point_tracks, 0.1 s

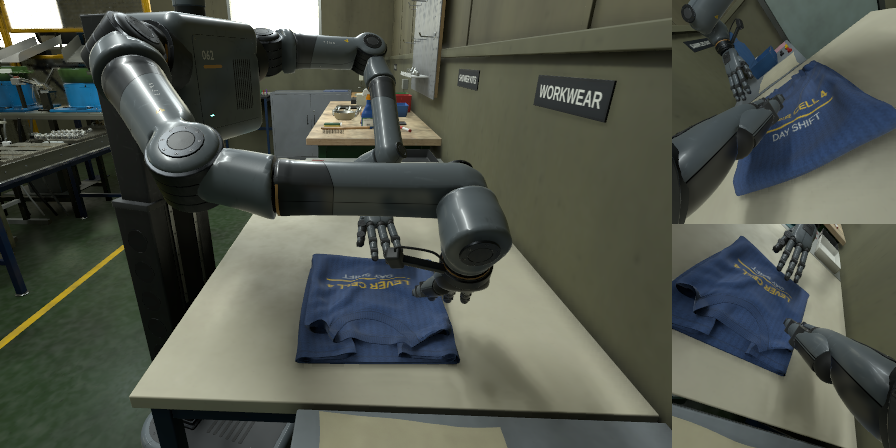R 163 171 591, 0 97 23, 22 -22 95, 28, tips 58 103 74, 33 143 96, 6 153 102, -22 144 97. L 89 69 929, 3 97 25, -12 -25 96, 28, tips 58 -103 74, 33 -143 96, 6 -153 101, -22 -145 97. Base. Camera 1268, -1 -92 -39
0: (447.2, 259.9, 0.564)
1: (442.9, 342.9, 0.568)
2: (441.4, 327.3, 0.614)
3: (0.058, 0.103, 0.074)
4: (0.033, 0.143, 0.096)
5: (0.006, 0.153, 0.102)
6: (-0.022, 0.144, 0.097)
10: (372.0, 202.7, 0.899)
11: (369.9, 248.7, 0.952)
12: (374.3, 255.1, 0.906)
13: (0.058, -0.103, 0.074)
14: (0.033, -0.143, 0.096)
15: (0.006, -0.153, 0.101)
16: (-0.022, -0.145, 0.097)
base: (0.000, 0.000, 0.000)

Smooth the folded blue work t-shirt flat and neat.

0: (447.1, 260.4, 0.564)
1: (442.8, 343.5, 0.568)
2: (441.3, 327.7, 0.614)
4: (0.033, 0.142, 0.097)
10: (385.3, 204.9, 0.919)
11: (382.9, 250.4, 0.969)
12: (387.7, 256.2, 0.923)
16: (-0.022, -0.144, 0.098)
